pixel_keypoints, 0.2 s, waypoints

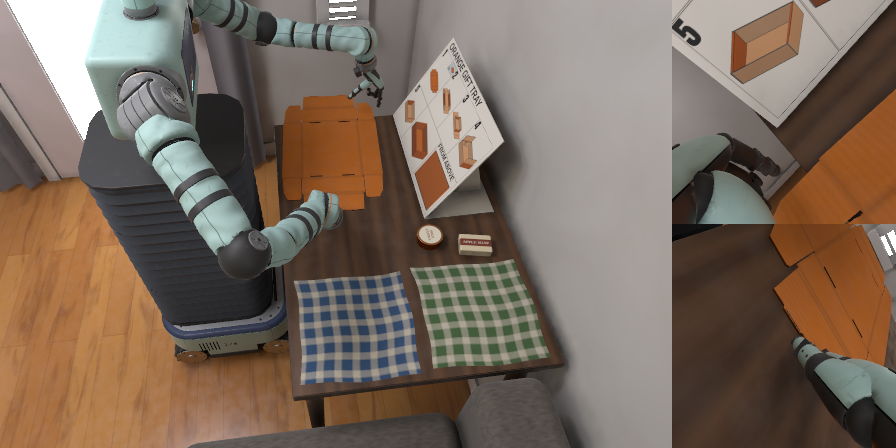R 3 35 1303, 24 74 63, 5 -65 75, 25, tips 46 87 62, 22 121 81, 3 128 86. L 90 -384 1564, -40 60 69, -91 -16 -39, 61, tips 13 11 103, 13 -89 104, 5 -36 62. Base. Camera 1063, -1 -61 -79

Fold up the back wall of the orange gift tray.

R487460507499524504499503508t500500500i500500500m501499501 L546268500517311501538319499t500500501i500500500m500500500 B500500500
